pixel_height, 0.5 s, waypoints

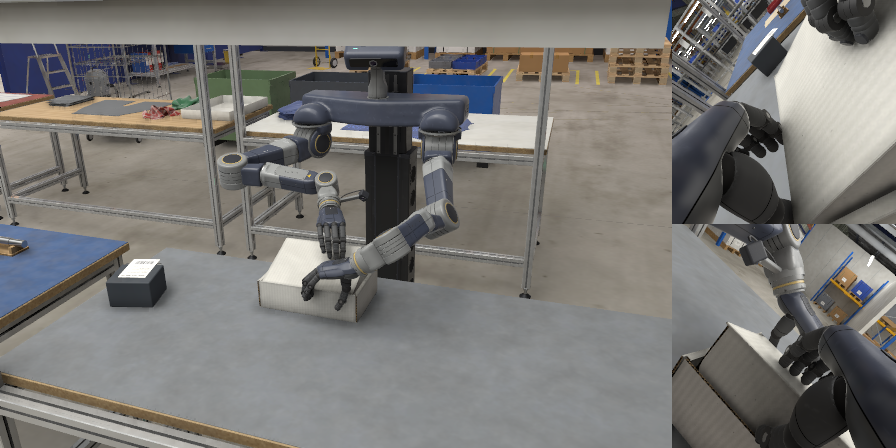R -11 683 1477, 4 89 -46, 6 -47 -88, 62, tips 16 7 124, 21 85 125, 4 84 125, -12 80 122, -27 81 109. L -50 732 1325, -31 95 1, 89 30 -34, 60, tips 15 -10 125, 21 -84 125, 4 -84 125, -13 -85 122, -27 -87 110. Base. Camera 793, -1 37 93, 100 3 0

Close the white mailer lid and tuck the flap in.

R341253110527516501505t500498500i500503500m500503500r500504500l500503500 L324298061500500500501t500500499i501501499m500500501r500500500l500500500 B500500500
